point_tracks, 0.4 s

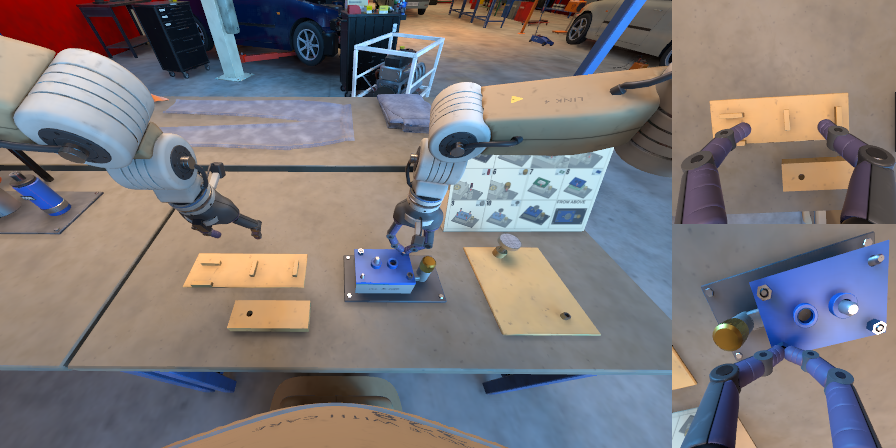R 162 58 530, 0 67 74, -95 -23 21, 0, tips 0 -7 143, 0 7 144. L -215 22 483, 0 41 91, 100 2 -1, 72, tips 0 45 146, 0 -44 147. Base. Head 0 48. Camera 518, 0 -67 -75
0: (417.6, 211.9, 0.440)
1: (408.0, 248.7, 0.528)
2: (399.4, 246.6, 0.532)
3: (0.000, -0.007, 0.143)
4: (0.000, 0.007, 0.144)
10: (205.5, 206.9, 0.373)
11: (256.2, 233.6, 0.482)
12: (214.0, 232.6, 0.483)
13: (0.000, 0.045, 0.146)
14: (0.000, -0.044, 0.147)
base: (0.000, 0.000, 0.000)
head: (0.002, 0.839)

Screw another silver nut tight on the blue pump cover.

0: (417.5, 213.1, 0.444)
1: (407.3, 250.8, 0.529)
2: (400.2, 245.9, 0.538)
3: (0.000, 0.013, 0.132)
4: (0.000, -0.024, 0.124)
10: (205.8, 206.8, 0.373)
11: (256.3, 233.5, 0.482)
12: (214.2, 232.6, 0.483)
13: (0.000, 0.044, 0.146)
